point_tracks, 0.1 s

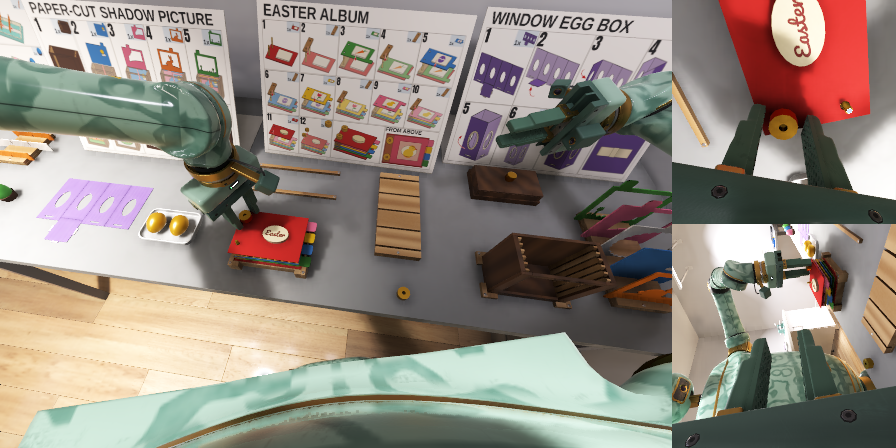R 279 -144 405, -98 21 2, 10 36 93, 24. L -170 -17 476, 0 50 87, -58 71 -41, 32. Base. Head -7 60. Camera 479, 0 -50 -87
0: (585.9, 115.9, 0.403)
1: (518.3, 122.4, 0.385)
2: (503.3, 141.6, 0.426)
10: (218.3, 170.4, 0.372)
11: (233.2, 224.0, 0.465)
12: (253.6, 204.5, 0.486)
base: (0.000, 0.000, 0.000)
head: (-0.129, 1.049)

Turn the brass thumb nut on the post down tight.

0: (586.1, 115.9, 0.402)
1: (518.4, 122.5, 0.385)
2: (503.3, 141.6, 0.426)
10: (218.2, 169.9, 0.371)
11: (233.6, 223.9, 0.464)
12: (253.2, 203.9, 0.486)
head: (-0.130, 1.047)
